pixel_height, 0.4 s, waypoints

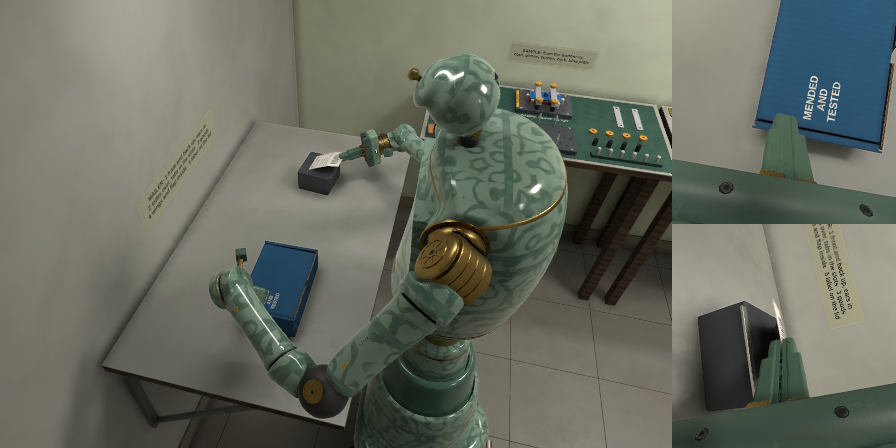R 29 1027 1323, -95 18 -26, -20 -98 7, 0. L -211 1015 747, -1 86 51, 97 14 -22, 0. Base. Camera 1145, 0 71 70, 100 -1 0

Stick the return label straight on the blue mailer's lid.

R333152155501499495501 L246297130 B500500500
